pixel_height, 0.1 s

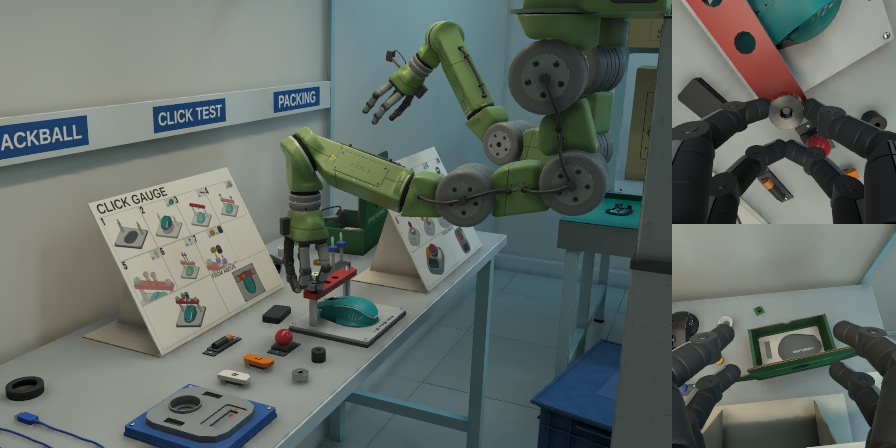R 116 197 1882, -57 74 35, 53 0 85, 74, tips 18 -45 146, 18 45 147, -18 45 147, -18 -45 147. L -54 463 1313, 0 100 0, 48 0 -88, 20, tips 19 19 146, 18 -17 146, -18 -3 146, -18 6 145. Base. Camera 562, 0 25 97, 100 -1 0

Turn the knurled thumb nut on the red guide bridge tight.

R379112365500500500501t500500500i500500500m500499500r500500500 L303281100500555500485t500475488i500536479m500534475r500466476 B500500500
